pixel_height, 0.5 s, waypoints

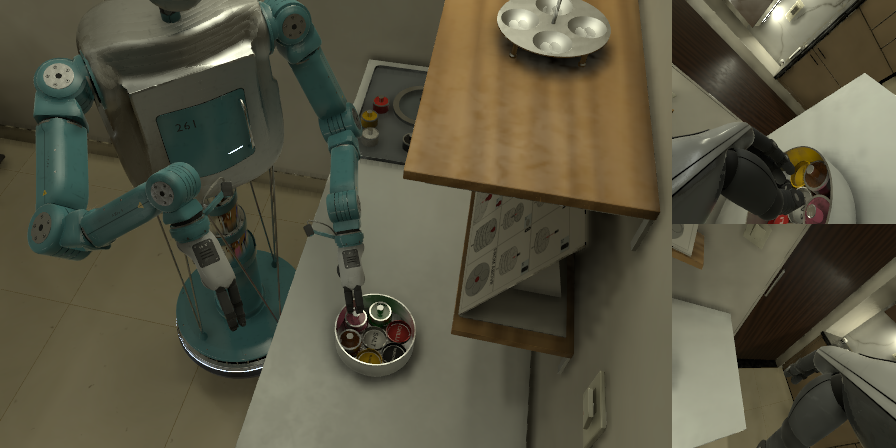R -212 927 584, 0 100 0, 47 0 -88, 96, tips 15 -12 123, 21 106 124, 4 106 125. L 13 1208 741, 5 98 -22, -19 22 96, 20, tips 15 -30 125, 22 -64 126, 4 -64 126. Base. Camera 1319, -1 78 63, 100 2 0

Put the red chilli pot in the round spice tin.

R225295392500500500500 L360239112501432495501t500500500i500500500m500500500 B500500500
